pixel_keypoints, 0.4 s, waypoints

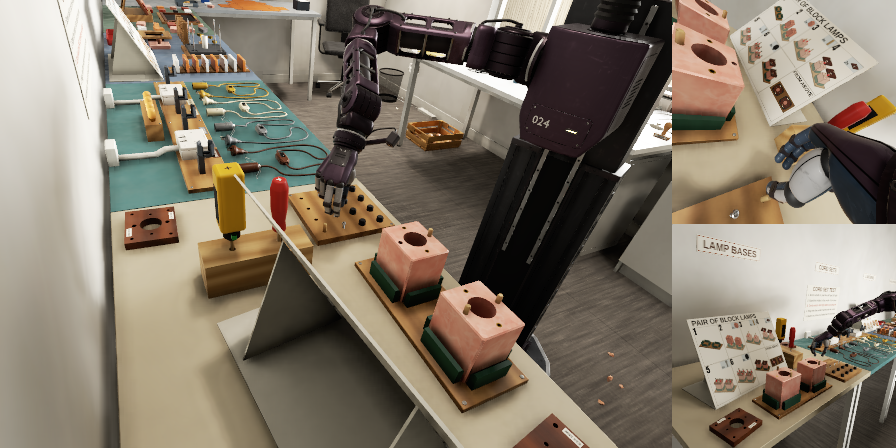R 3 -35 800, -10 81 57, -41 49 -77, 22, tips 13 22 104, 20 57 106, 5 57 105, -9 34 55, -18 32 50. Base. Camera 519, 10 -81 -57

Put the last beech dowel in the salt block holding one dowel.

R493425555492492550483507551t500500500i500500500m500501500r500500499l500500500 B500500500
